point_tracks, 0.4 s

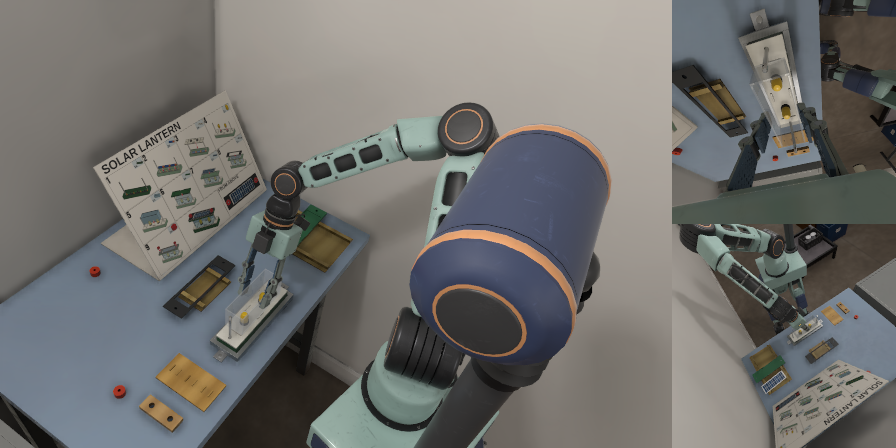R -178 151 1132, -32 85 42, 85 45 -28, 47. Base. Camera 1025, 15 -70 -70
0: (269.0, 246.0, 1.081)
1: (242.6, 283.7, 1.141)
2: (266.9, 298.5, 1.123)
base: (0.000, 0.000, 0.000)

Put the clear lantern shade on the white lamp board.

0: (268.8, 250.0, 1.090)
1: (243.3, 287.5, 1.149)
2: (266.0, 301.5, 1.132)
